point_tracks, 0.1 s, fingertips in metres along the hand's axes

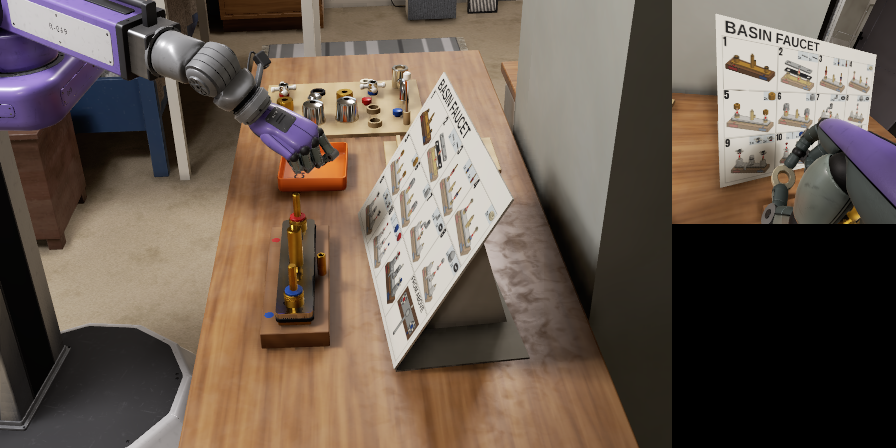R -36 -97 1444, 27 61 74, 82 25 -51, 4, tips 18 30 104, 18 65 104, 7 33 73, -8 30 66, -17 31 58. Camera 824, -4 -85 -53
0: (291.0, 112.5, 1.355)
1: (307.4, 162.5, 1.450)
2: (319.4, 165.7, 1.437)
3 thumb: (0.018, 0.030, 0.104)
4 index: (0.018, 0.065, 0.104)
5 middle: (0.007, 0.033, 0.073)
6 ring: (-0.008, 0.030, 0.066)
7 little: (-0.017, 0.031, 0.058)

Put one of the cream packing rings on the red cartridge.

0: (274.0, 127.9, 1.324)
1: (292.0, 178.0, 1.418)
2: (302.3, 180.4, 1.409)
3 thumb: (0.018, 0.034, 0.102)
4 index: (0.019, 0.061, 0.103)
5 middle: (0.006, 0.033, 0.073)
6 ring: (-0.008, 0.030, 0.064)
7 little: (-0.016, 0.031, 0.060)
